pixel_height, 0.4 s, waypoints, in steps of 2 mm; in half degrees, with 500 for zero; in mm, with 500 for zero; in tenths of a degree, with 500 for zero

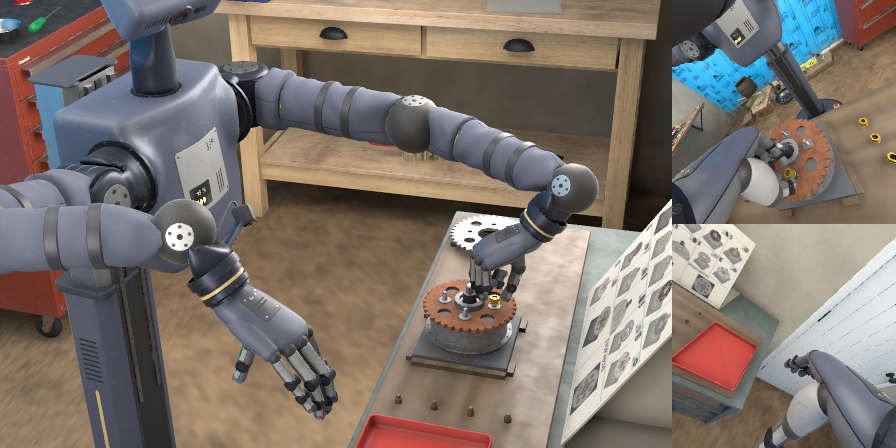R -89 721 933, 0 100 0, 91 0 -42, 96, tips 15 -12 123, 21 106 124, 4 106 125, -13 107 122, -28 104 102. L 220 853 1322, 0 100 1, 100 0 -8, 8, tips 15 -30 124, 15 -64 125, 7 -44 74, -10 -40 66, -21 -39 59. Base. Camera 1826, -2 48 88, 100 4 0

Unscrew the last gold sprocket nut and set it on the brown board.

R283384553 L494295485500494499495t500499500i501508501m500500500r500500499l500500500 B500500500
